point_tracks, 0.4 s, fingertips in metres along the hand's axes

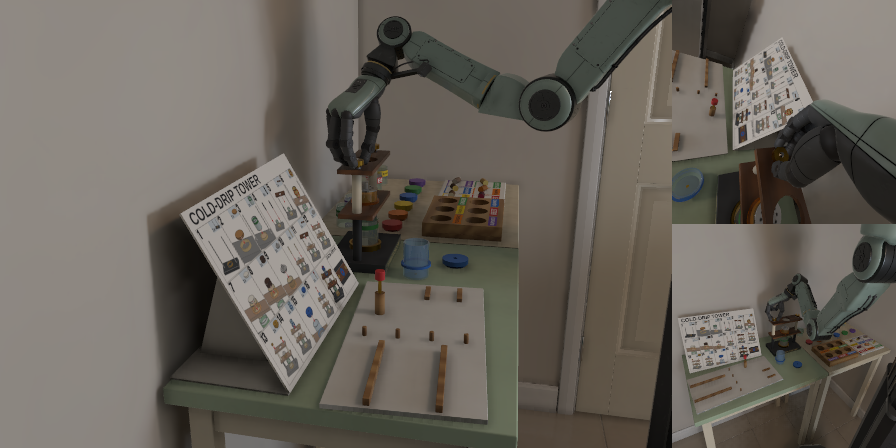R 42 -135 1368, 2 95 30, -79 20 -59, 19, tips 19 36 148, 31 75 150, 8 74 149, -13 49 76. Base. Camera 529, -1 -95 -30
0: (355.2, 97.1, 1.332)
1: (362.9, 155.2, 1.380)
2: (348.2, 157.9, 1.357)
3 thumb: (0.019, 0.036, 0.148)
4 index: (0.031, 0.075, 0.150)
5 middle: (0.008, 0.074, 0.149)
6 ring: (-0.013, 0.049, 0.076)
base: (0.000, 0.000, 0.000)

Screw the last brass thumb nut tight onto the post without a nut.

0: (355.1, 96.8, 1.331)
1: (361.1, 156.2, 1.368)
2: (349.8, 156.4, 1.367)
3 thumb: (0.023, 0.065, 0.138)
4 index: (0.029, 0.060, 0.145)
5 middle: (0.007, 0.063, 0.144)
6 ring: (-0.013, 0.049, 0.072)
